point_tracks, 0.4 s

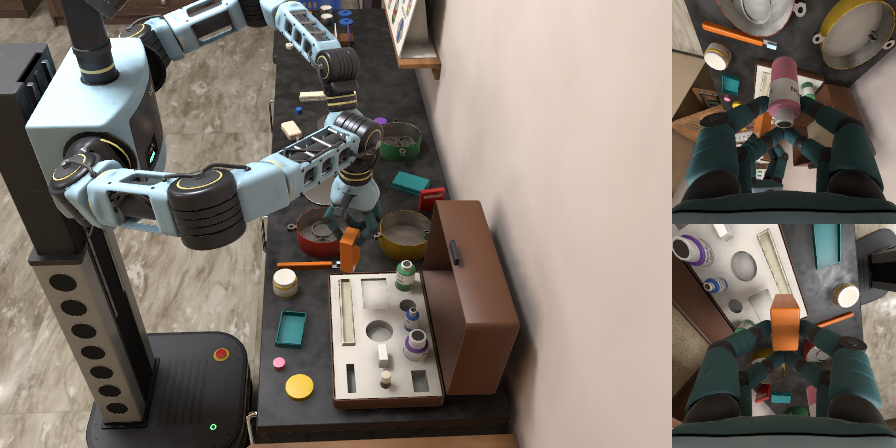R 34 15 1183, 0 74 68, -94 -23 25, 20, tips 19 -17 130, 19 19 130, -19 6 127, -19 -6 127. L 32 -100 1277, 14 96 23, 95 -19 24, 25, tips 18 21 131, 19 -20 130, -19 -6 126, -19 6 126. Base. Camera 1013, 0 -74 -68
0: (354.4, 181.5, 1.101)
1: (363.0, 233.3, 1.178)
2: (343.0, 228.3, 1.188)
3: (0.019, -0.017, 0.130)
4: (0.019, 0.019, 0.130)
5: (-0.019, 0.006, 0.127)
6: (-0.019, -0.006, 0.127)
10: (342.9, 115.7, 1.248)
11: (361.0, 172.5, 1.282)
12: (340.2, 176.3, 1.271)
13: (0.018, 0.021, 0.131)
14: (0.019, -0.020, 0.130)
15: (-0.019, -0.006, 0.126)
16: (-0.019, 0.006, 0.126)
base: (0.000, 0.000, 0.000)

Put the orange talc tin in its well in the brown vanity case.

0: (354.8, 181.9, 1.101)
1: (359.6, 232.8, 1.179)
2: (347.0, 229.7, 1.185)
3: (0.019, -0.002, 0.125)
4: (0.019, -0.005, 0.120)
5: (-0.019, -0.004, 0.122)
6: (-0.019, 0.004, 0.122)
10: (343.3, 116.0, 1.248)
11: (357.9, 173.5, 1.280)
12: (344.1, 176.0, 1.272)
13: (0.018, 0.006, 0.126)
14: (0.019, 0.004, 0.120)
15: (-0.019, 0.001, 0.122)
16: (-0.019, -0.002, 0.122)
base: (0.010, -0.105, -0.003)
